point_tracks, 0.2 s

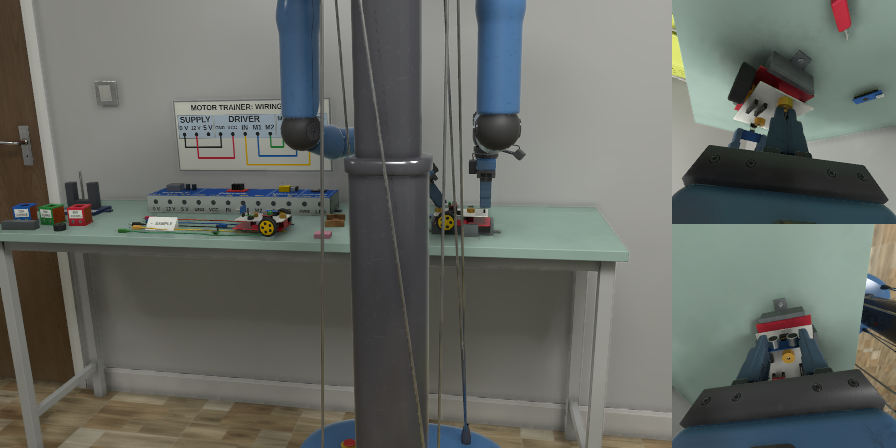R 412 -63 1752, 4 97 25, -22 25 -94, 41. L 291 -63 1783, 59 75 32, -21 -23 95, 4. Base. Camera 1270, -3 -97 -24
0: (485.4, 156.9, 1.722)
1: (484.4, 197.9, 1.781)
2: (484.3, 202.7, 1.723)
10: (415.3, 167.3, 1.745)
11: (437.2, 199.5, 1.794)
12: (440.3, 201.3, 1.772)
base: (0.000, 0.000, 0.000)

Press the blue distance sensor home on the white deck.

0: (485.3, 160.1, 1.724)
1: (484.3, 201.2, 1.778)
2: (484.3, 205.4, 1.730)
10: (415.4, 169.2, 1.746)
11: (436.9, 201.4, 1.797)
12: (440.4, 203.3, 1.771)
